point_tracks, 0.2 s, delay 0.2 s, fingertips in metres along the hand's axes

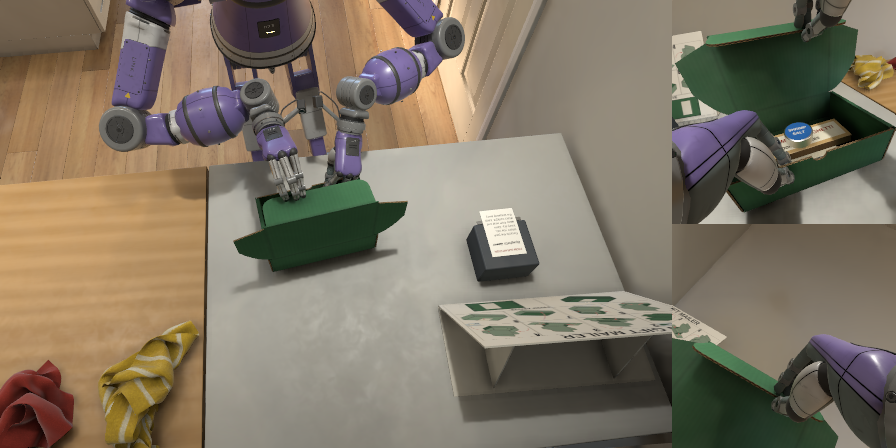R -74 -65 941, 29 94 20, 15 16 -98, 8, tips 15 34 124, 21 56 126, 7 59 126, -13 56 123. L -18 -93 1133, -39 56 73, -25 -83 51, 0, tips 15 -39 124, 21 -51 126, 1 -51 125, -12 -51 121. Base. Camera 1030, -1 -46 -89
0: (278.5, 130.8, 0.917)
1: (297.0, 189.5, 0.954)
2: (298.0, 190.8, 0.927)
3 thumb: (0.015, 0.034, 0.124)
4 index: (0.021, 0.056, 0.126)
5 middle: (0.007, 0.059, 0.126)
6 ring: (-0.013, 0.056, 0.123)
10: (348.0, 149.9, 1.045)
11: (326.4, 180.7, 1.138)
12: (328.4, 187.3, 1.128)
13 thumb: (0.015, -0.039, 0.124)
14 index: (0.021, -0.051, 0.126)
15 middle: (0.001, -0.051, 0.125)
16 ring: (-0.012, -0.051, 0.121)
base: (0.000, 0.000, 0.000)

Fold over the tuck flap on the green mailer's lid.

0: (281.6, 144.3, 0.932)
1: (298.7, 199.2, 0.988)
2: (300.7, 203.8, 0.946)
3 thumb: (0.016, 0.027, 0.124)
4 index: (0.021, 0.066, 0.126)
5 middle: (0.006, 0.066, 0.125)
6 ring: (-0.013, 0.066, 0.121)
10: (348.1, 149.8, 1.046)
11: (326.4, 180.7, 1.138)
12: (328.4, 187.3, 1.128)
13 thumb: (0.019, -0.072, 0.107)
14 index: (0.018, -0.030, 0.115)
15 middle: (0.004, -0.040, 0.119)
16 ring: (-0.011, -0.046, 0.119)
